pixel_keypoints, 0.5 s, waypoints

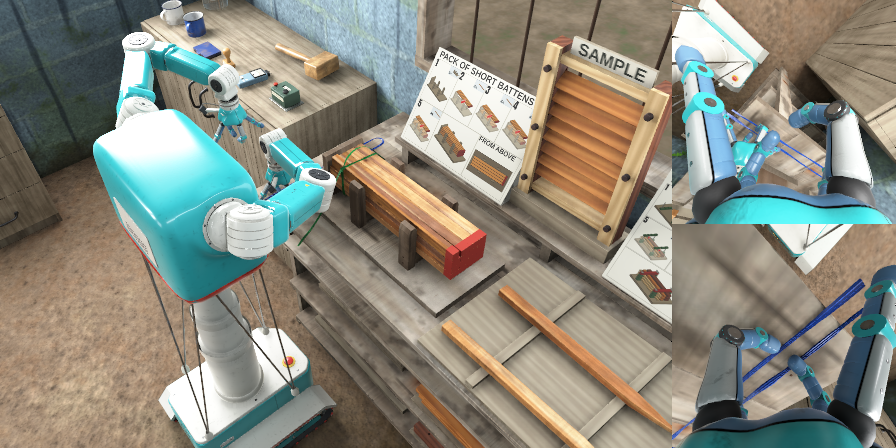R -169 -89 1923, 6 70 72, -58 -56 59, 17, tips 0 -15 110, 96 0 109, 0 15 110, -96 0 109. L -308 -266 1893, 7 70 71, -60 -54 59, 18, tips 0 16 111, 93 0 112, 0 -16 111, -90 0 114. Base. Camera 2093, -6 -70 -71

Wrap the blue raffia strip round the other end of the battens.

R443416502448462504444456500t500506501i501500500m500494501r499500499 L394324500397367502406377499t500500501i504500496m500500501r496500496
